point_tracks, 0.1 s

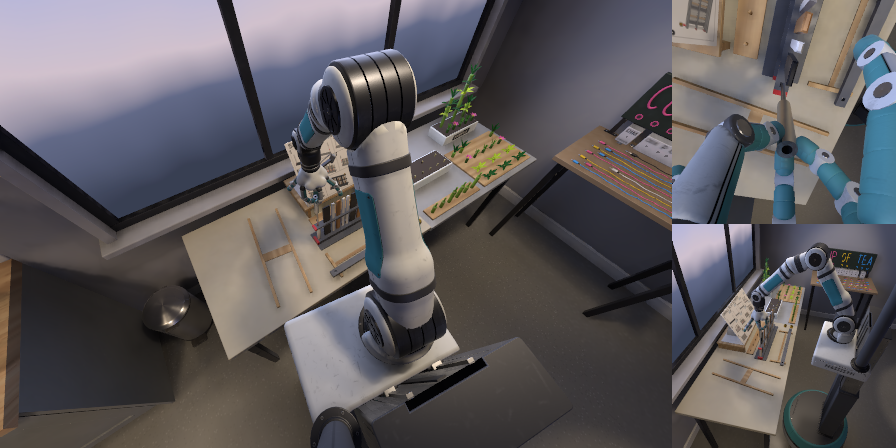R -76 -96 905, 2 56 83, -11 82 -56, 12, tips 0 -13 146, 89 -29 145, 10 12 146, -8 11 146, -100 -32 140. Base. Camera 1015, 0 -55 -83
0: (310.7, 172.5, 0.806)
1: (314.7, 193.3, 0.914)
2: (313.3, 200.0, 0.897)
3: (0.000, -0.013, 0.146)
4: (0.089, -0.029, 0.145)
5: (0.010, 0.012, 0.146)
6: (-0.008, 0.011, 0.146)
7: (-0.100, -0.032, 0.140)
base: (0.000, 0.000, 0.000)

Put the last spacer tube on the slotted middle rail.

0: (310.7, 180.6, 0.840)
1: (314.7, 201.0, 0.944)
2: (313.9, 205.3, 0.933)
3: (0.000, -0.002, 0.140)
5: (0.005, 0.001, 0.140)
6: (-0.004, 0.005, 0.142)
7: (-0.100, -0.033, 0.140)
